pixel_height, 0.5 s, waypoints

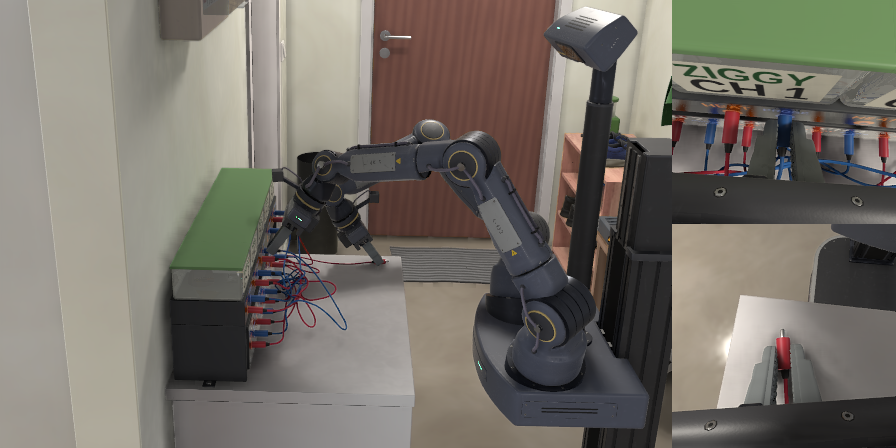R 115 842 1975, 57 81 10, 18 0 -98, 11. L -127 713 1731, -57 82 2, 3 0 100, 11. Base. Camera 858, 1 36 93, 100 -1 0

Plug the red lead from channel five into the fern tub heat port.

R376258014500499500489 L272246144500500500529 B500500500
